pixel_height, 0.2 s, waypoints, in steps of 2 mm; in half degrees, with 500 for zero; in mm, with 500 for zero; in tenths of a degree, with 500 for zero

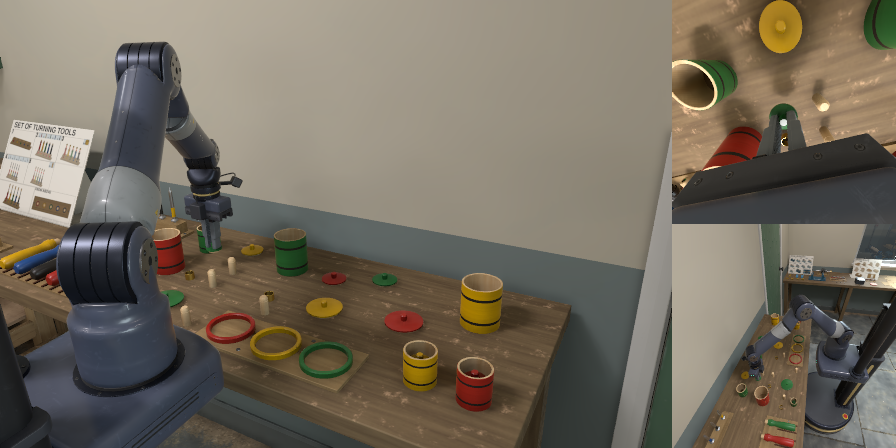R -324 564 1265, 0 100 0, 85 0 -52, 12. Base. Camera 1432, -1 38 92, 100 4 0

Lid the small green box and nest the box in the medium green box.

R168233464500499500489 B500500500
